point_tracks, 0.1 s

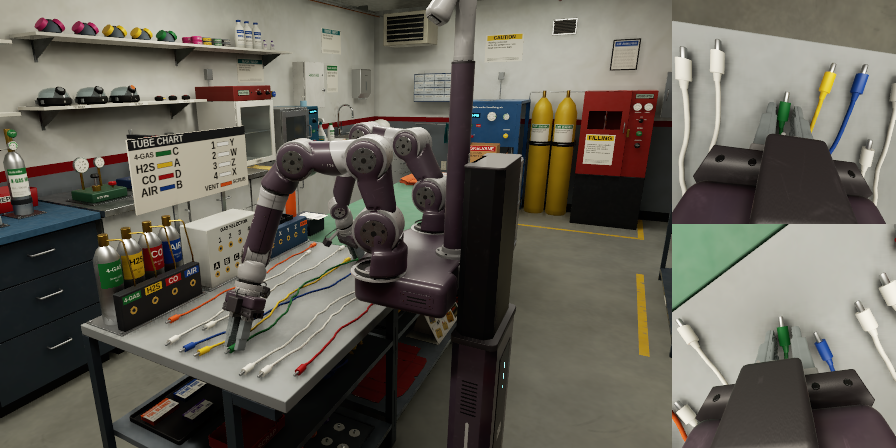R 85 121 1754, 35 79 51, 62 22 -76, 23. L -248 294 1182, -21 97 -9, -83 -13 54, 23. Base. Camera 623, -2 -96 -28
0: (347.3, 230.6, 1.693)
1: (354.4, 254.6, 1.770)
2: (362.1, 257.8, 1.738)
10: (245.6, 294.4, 1.192)
11: (228.1, 340.2, 1.194)
12: (240.6, 344.9, 1.170)
base: (0.000, 0.000, 0.000)

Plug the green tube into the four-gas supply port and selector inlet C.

0: (347.4, 231.5, 1.694)
1: (354.5, 255.5, 1.771)
2: (362.3, 258.7, 1.739)
10: (245.6, 295.1, 1.193)
11: (228.3, 340.8, 1.195)
12: (240.8, 345.5, 1.171)
